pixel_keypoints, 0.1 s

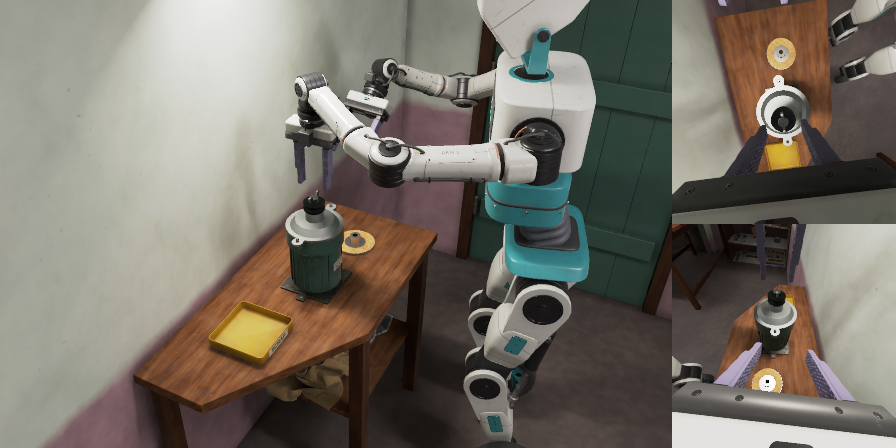R 33 -206 1920, -42 90 -11, -82 -32 47, 82. L -55 -110 1743, 1 81 58, 89 26 -38, 62. Base. Camera 1252, -1 -82 -58

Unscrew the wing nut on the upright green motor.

R528333500 L475382506491449506463438506 B500500500
